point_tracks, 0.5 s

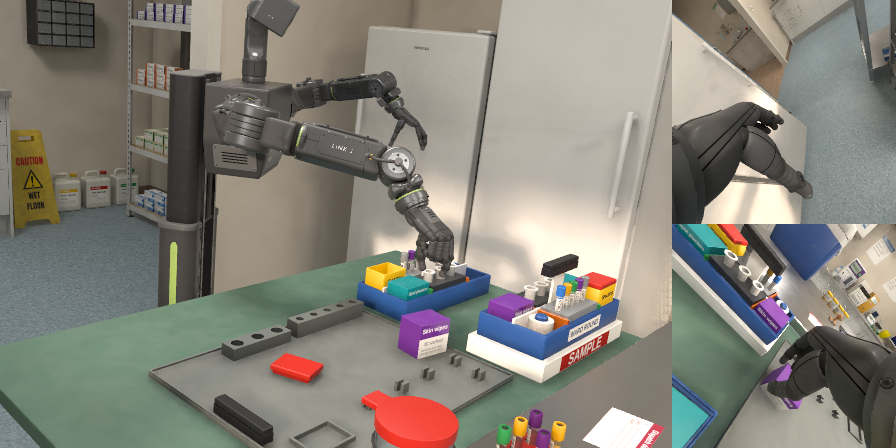R 182 83 1319, -9 97 23, 78 21 -59, 16, tips 13 20 105, 13 61 106, 5 36 65, -8 34 55, -18 33 50. L 221 -246 2177, -9 96 26, -98 -13 13, 81, tips 13 10 103, 18 -89 104, 3 -90 105, -11 -90 102, -24 -88 86. Base. Camera 552, 9 -96 -27
0: (439.3, 204.9, 1.292)
1: (423.1, 264.4, 1.330)
2: (439.7, 269.3, 1.309)
3: (0.013, 0.020, 0.105)
4: (0.013, 0.061, 0.106)
5: (0.005, 0.036, 0.065)
6: (-0.008, 0.034, 0.055)
7: (-0.018, 0.033, 0.050)
10: (410.4, 105.5, 2.146)
11: (389.8, 142.4, 2.184)
12: (422.0, 146.0, 2.171)
13: (0.013, 0.010, 0.103)
14: (0.018, -0.089, 0.104)
15: (0.003, -0.090, 0.105)
16: (-0.011, -0.090, 0.102)
17: (-0.024, -0.088, 0.086)
base: (0.000, 0.000, 0.000)

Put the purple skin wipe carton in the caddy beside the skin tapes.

0: (439.3, 204.8, 1.292)
1: (408.9, 260.2, 1.349)
2: (454.8, 273.5, 1.290)
3: (0.013, -0.011, 0.103)
4: (0.020, 0.089, 0.104)
5: (0.006, 0.089, 0.104)
7: (-0.018, 0.033, 0.049)
10: (410.4, 105.6, 2.146)
11: (389.8, 142.4, 2.184)
12: (422.0, 146.0, 2.171)
